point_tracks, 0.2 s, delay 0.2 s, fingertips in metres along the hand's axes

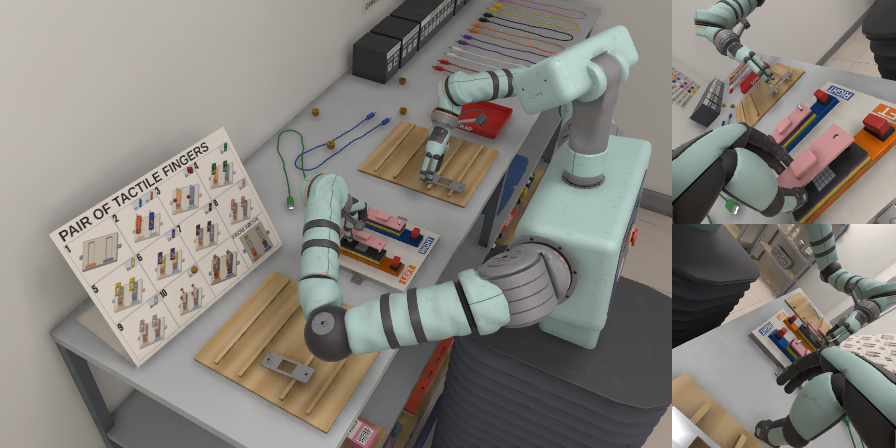R 236 -124 1492, -4 75 66, -51 55 -66, 42, tips 13 12 104, 18 67 105, 4 67 105. L 41 18 1343, 2 74 67, -50 59 -63, 24, tips 12 -21 104, 18 -58 105, 3 -58 105. Base. Camera 1847, 1 -74 -68
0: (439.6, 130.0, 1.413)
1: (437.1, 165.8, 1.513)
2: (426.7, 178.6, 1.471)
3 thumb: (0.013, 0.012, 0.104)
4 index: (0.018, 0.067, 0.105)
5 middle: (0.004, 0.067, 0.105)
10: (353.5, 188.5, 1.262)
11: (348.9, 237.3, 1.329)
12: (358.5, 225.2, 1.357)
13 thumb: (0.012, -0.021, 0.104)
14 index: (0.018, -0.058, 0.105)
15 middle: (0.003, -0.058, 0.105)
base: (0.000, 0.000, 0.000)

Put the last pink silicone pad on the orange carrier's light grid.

0: (452.6, 128.9, 1.462)
1: (450.1, 163.4, 1.562)
2: (440.6, 176.0, 1.521)
3 thumb: (0.013, 0.011, 0.104)
10: (353.8, 188.3, 1.263)
11: (350.7, 235.1, 1.334)
12: (357.2, 227.0, 1.353)
13 thumb: (0.012, -0.025, 0.103)
14 index: (0.018, -0.054, 0.105)
15 middle: (0.003, -0.056, 0.104)
